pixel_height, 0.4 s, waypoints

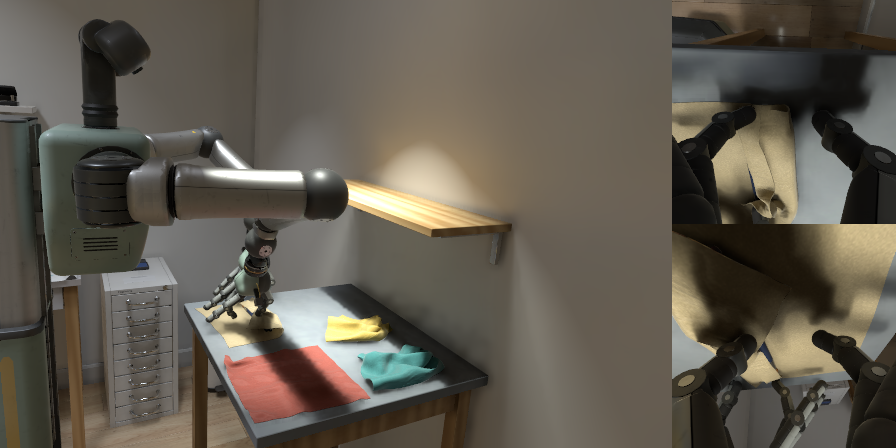R -203 529 1195, -18 93 32, -90 -3 -43, 48, tips 0 -34 145, 23 103 129, 0 32 147, -23 101 131. L -212 541 1341, -3 100 -1, 90 3 43, 49, tips 0 34 145, 23 -103 129, 0 -32 146, -23 -100 131. Base. Camera 560, 2 22 98, 100 -7 0

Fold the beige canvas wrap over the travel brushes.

R247313030500500500501t500500500i500500499m500500500r500501499 L251296016500500498503t500499501i500500500m500498502r500497498 B500500500
